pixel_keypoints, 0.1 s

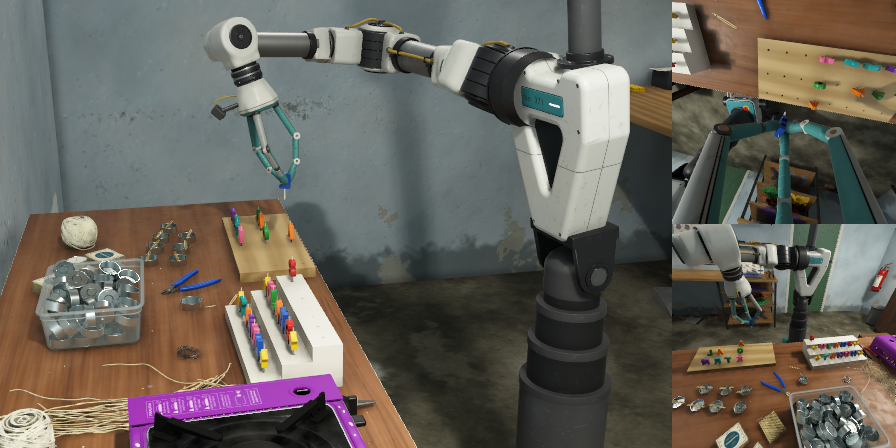R -102 -94 1773, 34 91 23, 17 -29 94, 4, tips 0 -14 199, 5 3 199, -4 3 200. Base. Camera 647, 0 -95 -31

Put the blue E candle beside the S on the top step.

R427358456451443466449440463t500511497i488492494m514492494 B500500500
